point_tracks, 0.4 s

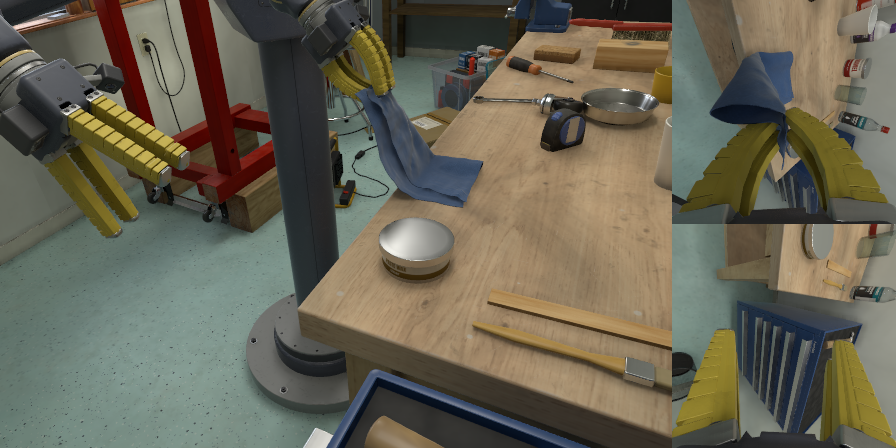R -197 -23 522, 67 70 24, 64 -39 -66, 108. L 77 -214 817, 64 76 13, 61 -40 -69, 0. Camera 429, -7 -83 -55
0: (57.0, 116.7, 0.493)
1: (127.1, 224.9, 0.564)
2: (174.5, 174.1, 0.479)
10: (335.0, 35.8, 0.801)
11: (385.6, 90.4, 0.810)
12: (377.3, 97.5, 0.824)

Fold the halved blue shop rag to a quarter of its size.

0: (57.1, 116.7, 0.493)
1: (127.2, 224.9, 0.564)
2: (174.5, 174.1, 0.479)
10: (331.6, 35.7, 0.804)
11: (382.0, 90.2, 0.812)
12: (373.9, 97.3, 0.826)
